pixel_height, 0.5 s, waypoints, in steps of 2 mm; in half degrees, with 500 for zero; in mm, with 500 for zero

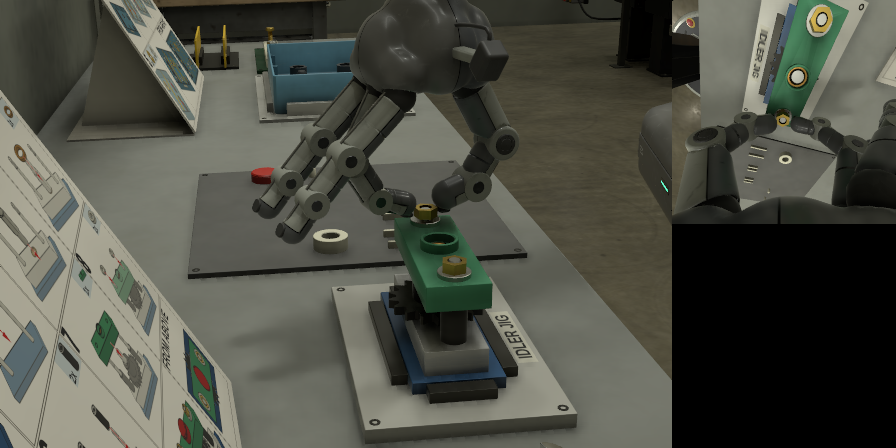R 66 264 737, 0 100 0, -93 0 -36, 16, tips 0 -21 158, 30 125 157, 0 18 160, -30 125 157. Camera 1231, -1 35 94, 100 2 0

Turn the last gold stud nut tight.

R422207484500548500484t500504499i500498502m500493498r500498502
